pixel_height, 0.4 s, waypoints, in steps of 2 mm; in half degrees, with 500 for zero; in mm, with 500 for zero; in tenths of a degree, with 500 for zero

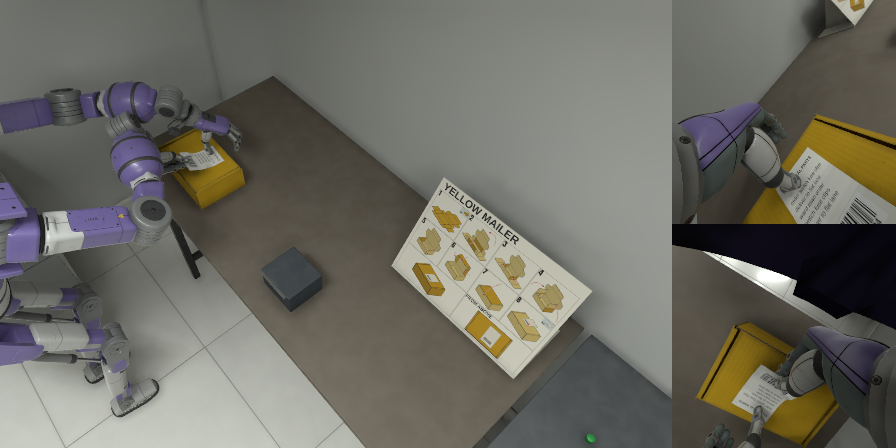R -449 1125 1038, 70 51 49, -42 86 -30, 0, tips 16 39 124, 21 50 125, 4 50 125, -13 47 122. L -343 1133 1102, 4 100 1, -98 4 -19, 61, tips 14 -9 125, 21 -85 125, 4 -85 125, -13 -86 121. Base. Camera 2026, 0 81 59, 100 0 0

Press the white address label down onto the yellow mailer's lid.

R184160453500500500500t500497500i500503501m500503500r500503500 L222150442500500499501t504501500i501501500m500501501r500500500 B500500500
